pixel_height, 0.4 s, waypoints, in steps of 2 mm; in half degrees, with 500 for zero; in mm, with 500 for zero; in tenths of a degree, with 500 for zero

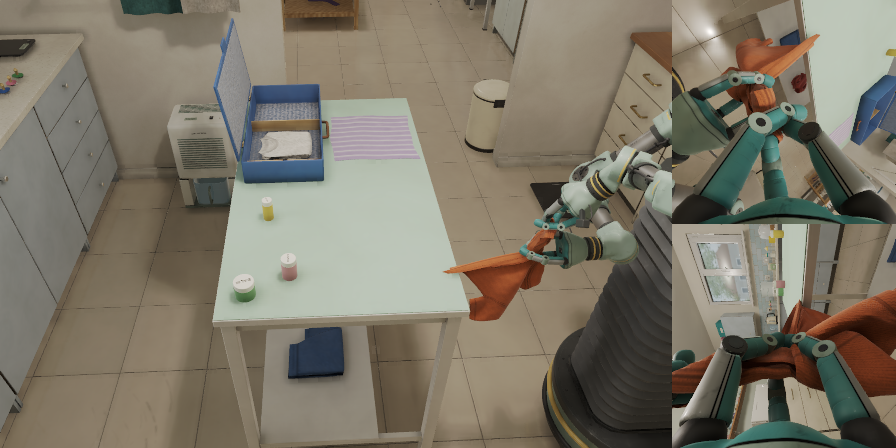R 473 961 979, -100 8 0, 7 86 -50, 1, tips 0 -6 142, 1 3 144, -14 -8 147. L 495 864 977, -53 83 18, -84 -48 -26, 25, tips 0 -15 138, 0 20 138, 27 -7 132. Base. Camera 1855, 0 66 75, 100 1 0

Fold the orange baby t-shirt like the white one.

R529255443500497498538t500520486i471480468m544490462 L541222498499500499525t500489488i468499474m505526482 B501500500
